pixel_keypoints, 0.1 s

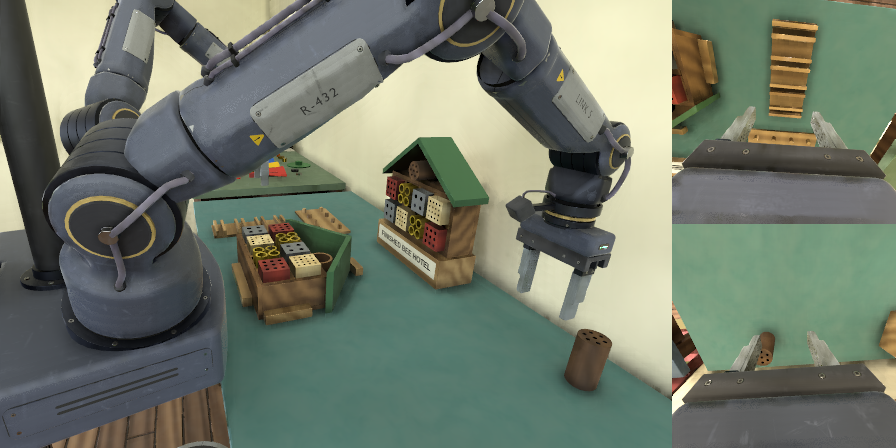R 313 109 564, -5 93 36, -38 -35 86, 66. L -212 -132 1074, -4 94 35, -38 -34 86, 80. Base. Camera 1201, 4 -94 -35

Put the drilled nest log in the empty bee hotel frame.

R767503474773642473718595477 L424365500421423500429435500 B500500500
